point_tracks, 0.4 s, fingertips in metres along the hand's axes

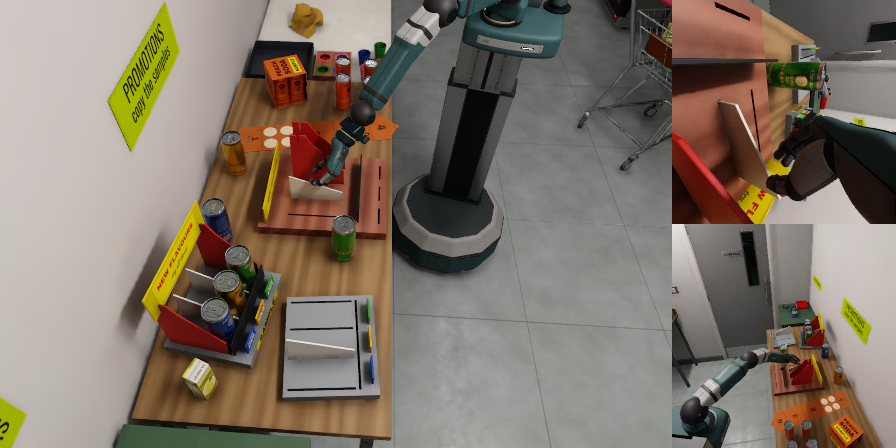R -63 -147 1495, -73 35 59, -1 86 -52, 22, tips 15 28 124, 24 66 126, 7 65 125. Base. Camera 2110, -1 -62 -78
0: (343.3, 158.4, 1.424)
1: (314.7, 169.4, 1.506)
2: (314.2, 180.6, 1.484)
3 thumb: (0.015, 0.028, 0.124)
4 index: (0.024, 0.066, 0.126)
5 middle: (0.007, 0.065, 0.125)
base: (0.000, 0.000, 0.000)

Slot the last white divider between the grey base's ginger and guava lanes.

0: (343.0, 168.6, 1.456)
1: (315.0, 180.0, 1.535)
2: (314.6, 188.8, 1.518)
3 thumb: (0.015, 0.033, 0.124)
4 index: (0.024, 0.062, 0.125)
5 middle: (0.007, 0.062, 0.125)
